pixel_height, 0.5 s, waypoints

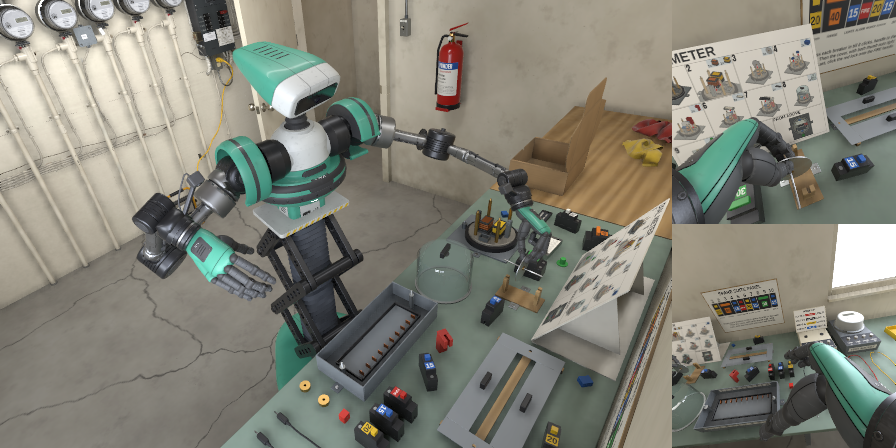R -205 540 658, 62 71 34, 47 1 -88, 96, tips 15 -12 123, 21 106 124, 4 106 125, -13 107 122, -28 104 102. L 454 783 910, -31 88 -36, -76 0 65, 0, tips 15 -41 124, 24 -52 125, 6 -53 125, -10 -41 58, -22 -41 53. Base. Camera 912, -5 57 82, 100 9 0

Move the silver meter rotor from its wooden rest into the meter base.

R257264372t500500500 L518212202500500500500t501489496i499505498m500505498r500499498l500499498 B500500500
